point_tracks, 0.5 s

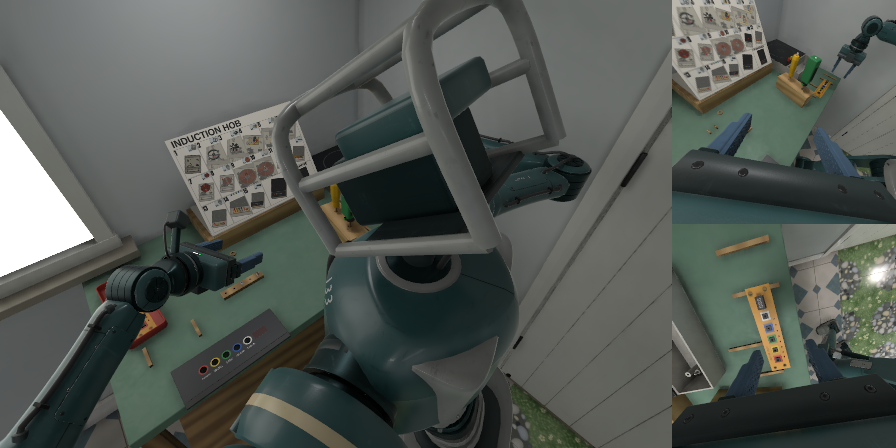R 265 -74 998, 2 74 67, 63 51 -58, 60. L -196 54 644, 36 -16 92, 92 24 -32, 86. Base. Camera 1488, -3 -74 -67
0: (428.7, 165.0, 0.917)
1: (412.0, 192.9, 1.021)
2: (432.6, 205.1, 0.974)
10: (188.1, 268.5, 0.534)
11: (258.2, 258.2, 0.627)
12: (213.8, 243.5, 0.661)
base: (0.000, 0.000, 0.000)

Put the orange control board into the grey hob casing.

0: (415.4, 186.4, 0.991)
1: (400.7, 210.0, 1.096)
2: (419.3, 222.4, 1.050)
10: (188.2, 268.6, 0.534)
11: (258.2, 258.3, 0.627)
12: (213.9, 243.6, 0.661)
